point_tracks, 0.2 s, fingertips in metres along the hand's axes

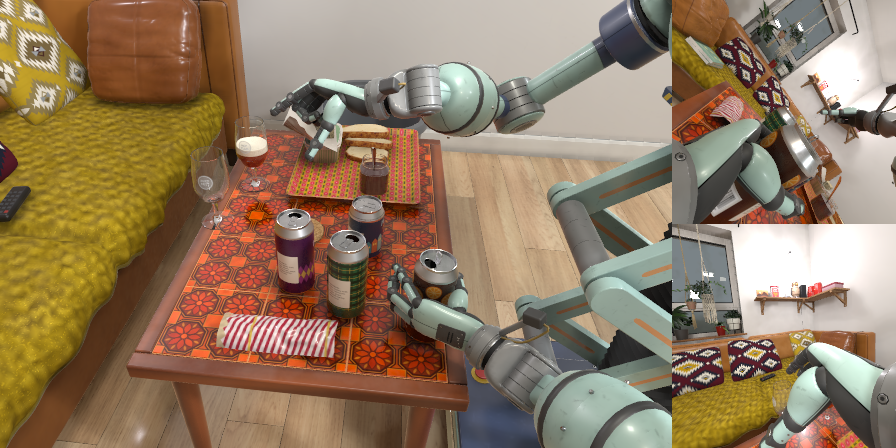R -71 -155 843, -72 66 21, -57 -74 36, 64, tips 14 -7 124, 15 101 125, 6 44 74, -10 40 66. L 145 79 808, -3 -59 80, 100 0 4, 72, tips 16 -6 125, 21 -95 127, 4 -91 125, -12 -94 122. Camera 641, 1 -80 -60
0: (344.8, 77.7, 0.817)
1: (306.5, 147.0, 0.827)
2: (279.2, 112.9, 0.858)
3 thumb: (0.014, -0.007, 0.124)
4 index: (0.015, 0.101, 0.125)
5 middle: (0.006, 0.044, 0.074)
6 ring: (-0.010, 0.040, 0.066)
10: (441.1, 329.7, 0.711)
11: (454.5, 272.1, 0.810)
12: (397.4, 272.4, 0.806)
13 thumb: (0.016, -0.006, 0.125)
14 index: (0.021, -0.095, 0.127)
15 middle: (0.004, -0.091, 0.125)
16 ring: (-0.012, -0.094, 0.122)

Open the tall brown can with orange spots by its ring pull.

0: (330.3, 71.8, 0.838)
1: (288.1, 136.4, 0.842)
2: (267.4, 104.7, 0.884)
3 thumb: (0.015, -0.008, 0.124)
4 index: (0.016, 0.102, 0.125)
6 ring: (-0.010, 0.039, 0.066)
10: (439.9, 334.1, 0.716)
11: (456.1, 276.1, 0.813)
12: (395.2, 276.4, 0.811)
13 thumb: (0.015, -0.001, 0.125)
14 index: (0.021, -0.099, 0.126)
15 middle: (0.004, -0.093, 0.125)
